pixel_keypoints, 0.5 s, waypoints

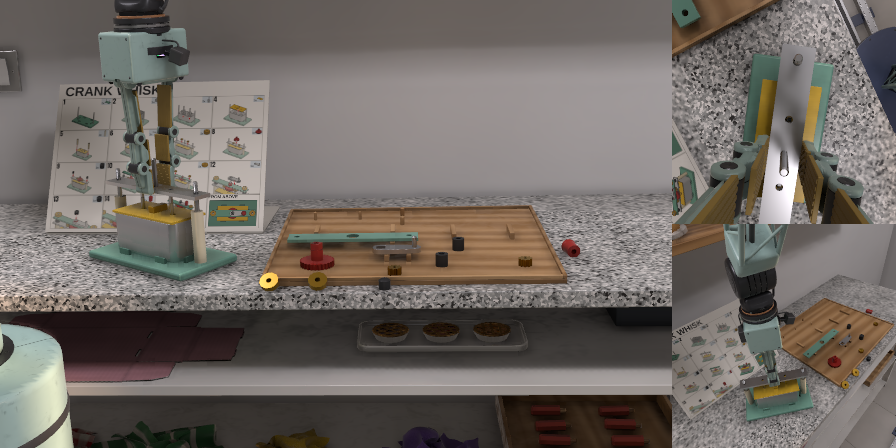R -302 -79 1590, 3 96 27, -63 23 -75, 33. Base. Camera 492, -3 -96 -27

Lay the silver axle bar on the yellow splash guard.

R313326501324431493315435509 B500500500
